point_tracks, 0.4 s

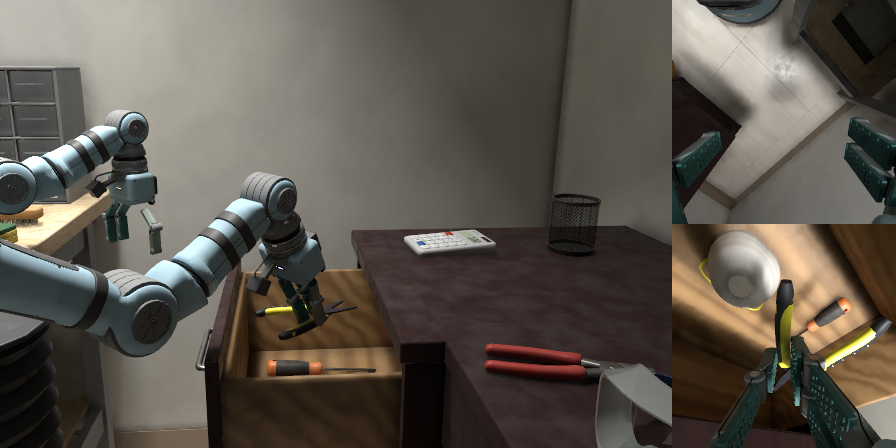R -37 141 944, 24 77 59, -76 -23 61, 14. L -389 45 1150, -1 97 25, -77 -17 62, 120. Camera 554, 1 -97 -25
0: (290.8, 255.7, 0.873)
1: (319.9, 314.7, 0.934)
2: (304.3, 307.8, 0.954)
10: (130.5, 185.3, 1.119)
11: (116.1, 239.2, 1.193)
12: (156.2, 253.0, 1.106)

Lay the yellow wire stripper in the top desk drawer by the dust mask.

0: (292.7, 306.1, 0.913)
1: (317.7, 360.1, 0.974)
2: (305.8, 353.9, 0.991)
10: (130.4, 185.3, 1.119)
11: (116.0, 239.2, 1.193)
12: (156.2, 253.0, 1.106)
